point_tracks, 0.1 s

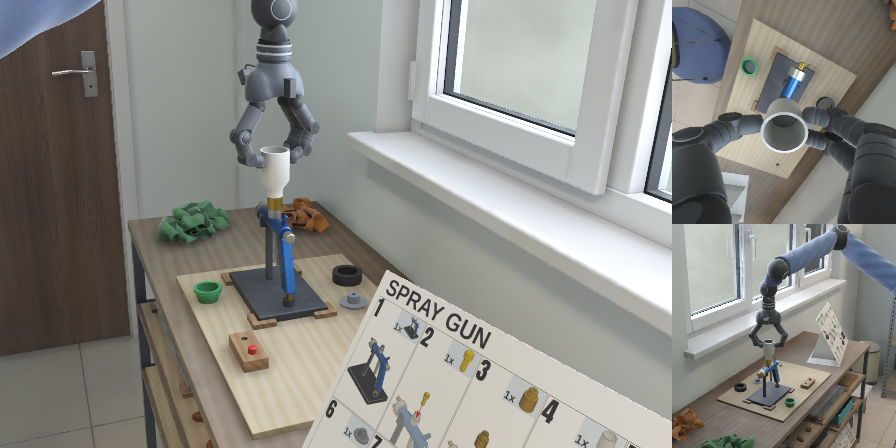R -111 -110 1234, -4 94 35, 71 -22 67, 45, tips 0 -36 160, 15 30 160, -15 33 160. Camera 603, 3 -94 -35
0: (272.9, 93.5, 1.191)
1: (258.4, 164.2, 1.212)
2: (286.5, 158.3, 1.255)
3: (0.000, -0.036, 0.160)
4: (0.015, 0.030, 0.160)
5: (-0.015, 0.033, 0.160)

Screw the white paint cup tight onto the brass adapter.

0: (273.5, 93.8, 1.190)
1: (257.4, 164.8, 1.209)
2: (288.2, 158.3, 1.256)
3: (0.000, -0.040, 0.166)
4: (0.015, 0.032, 0.160)
5: (-0.015, 0.036, 0.162)
